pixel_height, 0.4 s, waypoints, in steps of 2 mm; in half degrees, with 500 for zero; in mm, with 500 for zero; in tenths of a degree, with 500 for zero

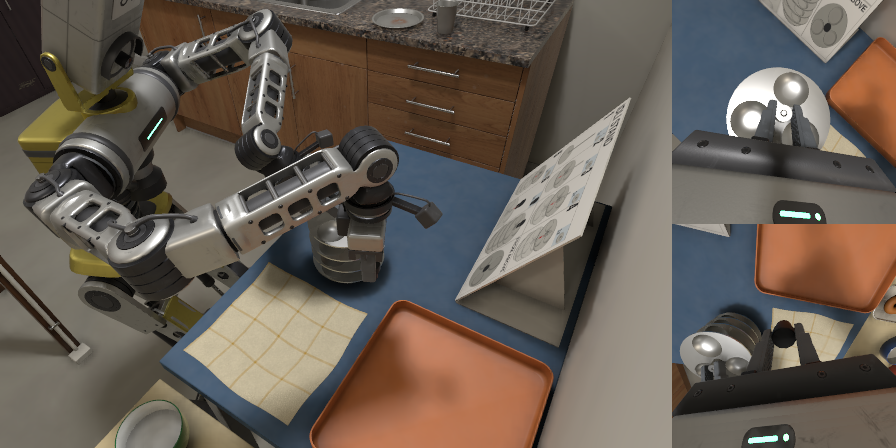R 17 540 453, 0 100 0, -15 0 -99, 30. L -22 577 621, 66 75 1, 1 1 -100, 21. Base. Camera 1569, -5 70 71, 100 7 0

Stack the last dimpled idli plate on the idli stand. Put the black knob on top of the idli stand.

R369264515500500500490 L344212493500499500529 B500500500
